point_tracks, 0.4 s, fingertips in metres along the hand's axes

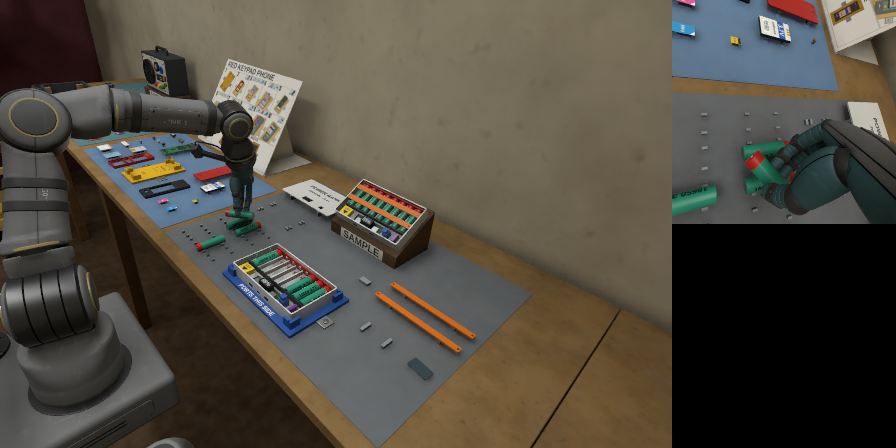R -218 -29 898, -9 99 12, 11 -11 99, 13, tips 13 26 104, 19 52 105, 6 51 106. Base. Camera 508, 6 -85 -52
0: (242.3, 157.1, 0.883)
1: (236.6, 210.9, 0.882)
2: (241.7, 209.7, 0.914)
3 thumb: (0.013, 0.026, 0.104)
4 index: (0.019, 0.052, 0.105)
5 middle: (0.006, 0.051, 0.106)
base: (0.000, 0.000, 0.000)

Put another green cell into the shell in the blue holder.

0: (255.5, 160.8, 0.870)
1: (240.5, 213.2, 0.869)
2: (245.8, 213.7, 0.888)
3 thumb: (0.012, 0.035, 0.102)
4 index: (0.019, 0.048, 0.103)
5 middle: (0.005, 0.045, 0.103)
